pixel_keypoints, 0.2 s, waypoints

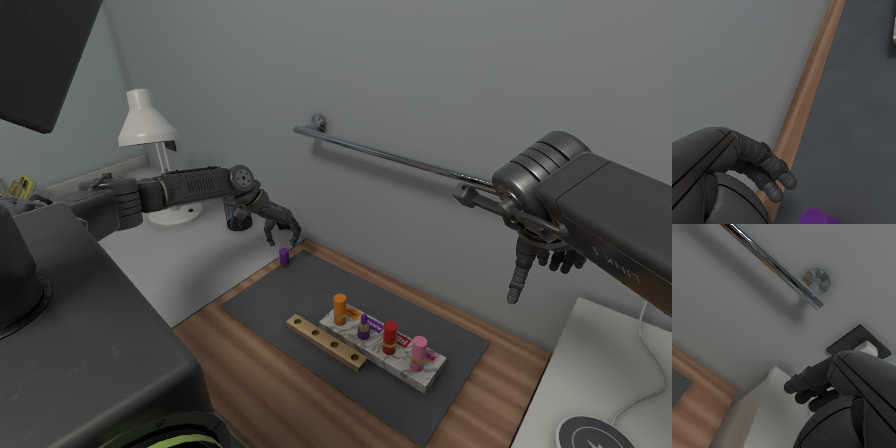R 250 69 529, 1 84 54, 72 -38 58, 81, tips 13 -10 103, 18 89 104, 3 90 105, -11 90 102, -24 88 86. L -138 45 1072, 1 84 54, -99 9 -13, 39, tips 12 -14 105, 20 -65 105, 5 -65 105, -9 -33 56, -18 -33 50. Base. Camera 1478, -1 -84 -54

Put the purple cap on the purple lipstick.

R719455500 L442472509434534508459530509t500500500i500501500m500500500r500500500l500500500 B500500500
